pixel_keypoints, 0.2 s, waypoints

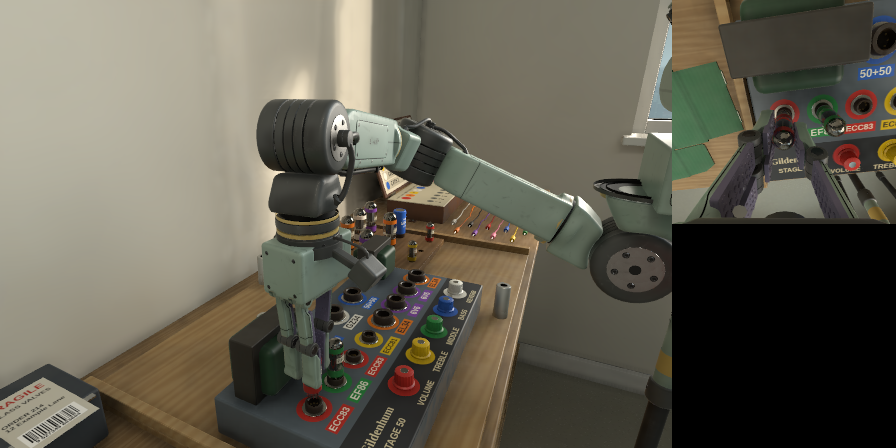R -27 151 470, 1 95 32, 58 -26 77, 19. Base. Camera 432, -1 -95 -32

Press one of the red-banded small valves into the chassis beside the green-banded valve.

R474571512471722526481708496 B500500500
